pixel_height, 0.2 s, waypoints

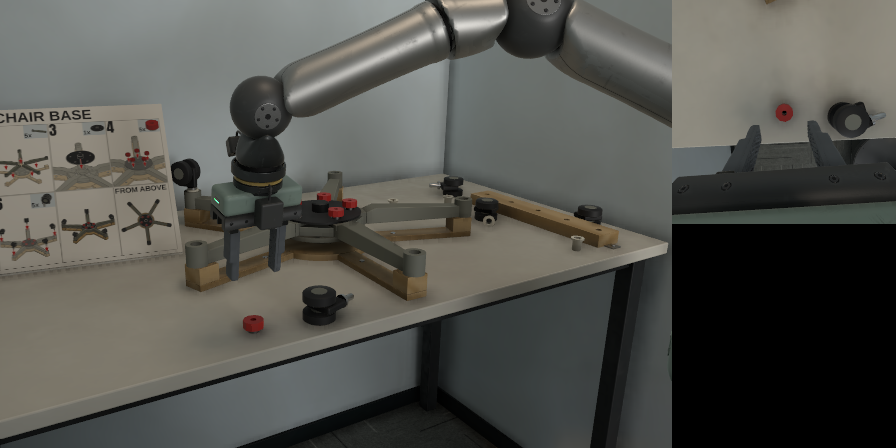R -111 324 837, -9 98 15, 84 0 54, 53. Camera 427, 0 30 95, 100 -1 0

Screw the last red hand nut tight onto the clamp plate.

R253271093
